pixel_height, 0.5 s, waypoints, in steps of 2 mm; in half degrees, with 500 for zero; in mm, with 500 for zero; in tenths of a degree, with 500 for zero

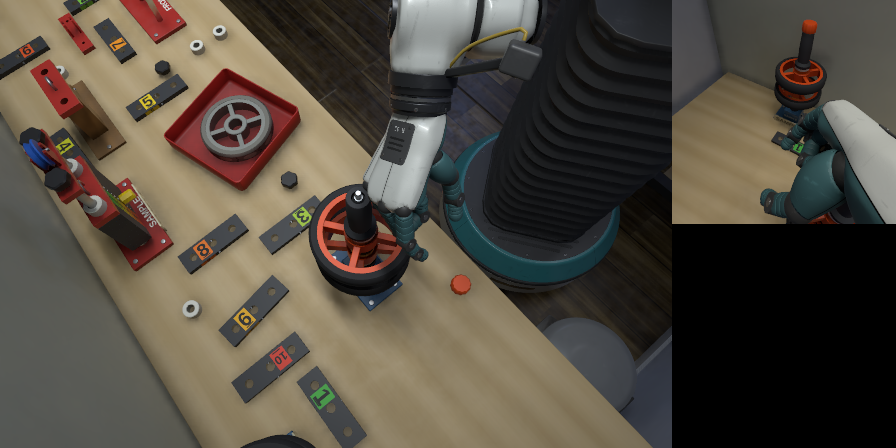R 76 488 177, 39 86 -34, -66 0 -75, 29, tips 15 16 124, 15 77 125, 7 43 75, -10 40 66, -21 40 59. Base. Camera 1626, -7 93 36, 100 8 0

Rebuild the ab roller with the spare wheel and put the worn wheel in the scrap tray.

R481260481500505500499t500500500i500500500m500500500r500500500l500500500 B500500500
